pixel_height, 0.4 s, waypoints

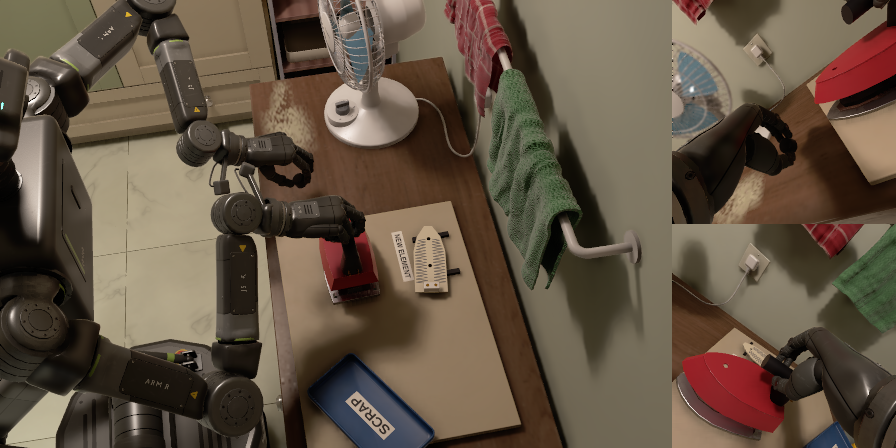R -59 1185 819, 41 91 8, 89 -42 18, 20, tips 16 28 124, 23 63 125, 7 63 125, -10 40 59, -21 40 54. L -159 1271 1013, 37 93 8, -91 37 -19, 20, tips 15 -29 124, 24 -64 126, 6 -65 125, -10 -42 58, -22 -41 53. Camera 1343, -5 82 58, 100 6 0

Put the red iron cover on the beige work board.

R365245184500488500485t501516495i499493498m499492497r500501497l500501497 L296178073500500500485t500496499i499502499m500502499r500501502l501501502
